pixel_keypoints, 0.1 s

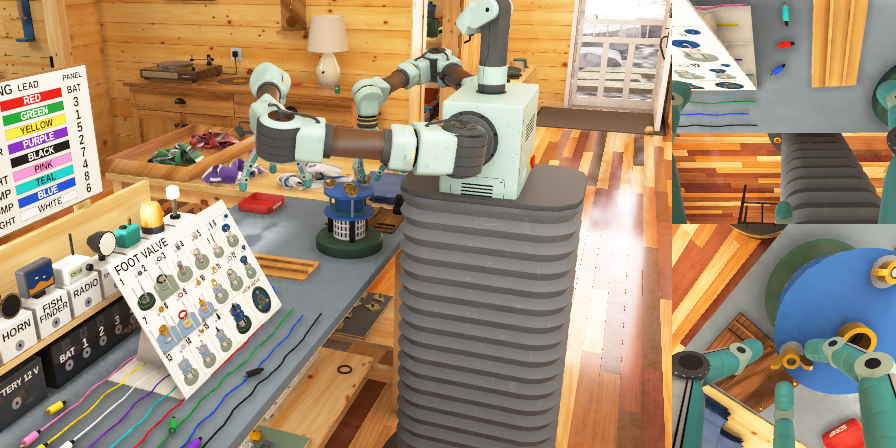R 91 -141 2057, 1 93 37, -99 -3 12, 41, tips 0 -29 147, 24 14 147, -25 15 147. L -150 -107 1708, 1 93 36, -13 -35 93, 142, tips 0 88 144, 76 -44 143, -76 -44 143. Base. Camera 1601, -1 -93 -36

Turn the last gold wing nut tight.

R531368500539428497523426503t500503499i497498499m503499499 L436362500i500500500m500500500 B500500500
